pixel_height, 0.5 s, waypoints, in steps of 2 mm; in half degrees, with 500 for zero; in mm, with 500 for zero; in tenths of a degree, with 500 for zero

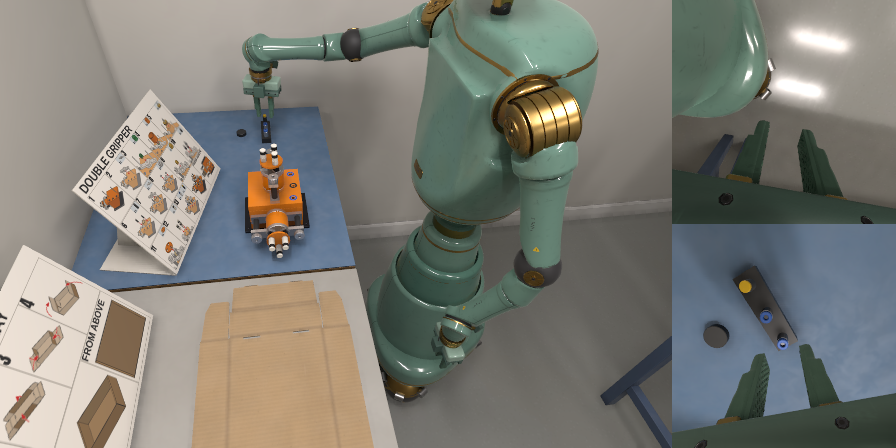R -208 735 1225, 1 100 -1, 99 -1 -13, 31. L 352 1155 584, 0 100 0, 14 0 -99, 30. Base. Camera 1638, 2 71 70, 100 -3 0

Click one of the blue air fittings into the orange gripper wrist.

R264114437500500501500 L440358241 B500500500
